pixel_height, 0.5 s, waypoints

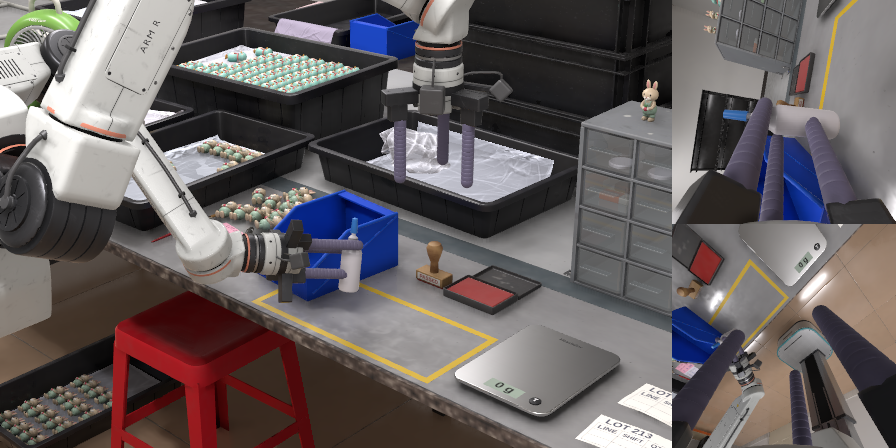R 129 571 1476, 0 100 0, 72 0 -70, 92. L 7 800 1683, 94 19 29, -1 85 -52, 44. Camera 909, -1 40 92, 100 2 0

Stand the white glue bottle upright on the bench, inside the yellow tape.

R412189288500500500439 L357282075523465491497
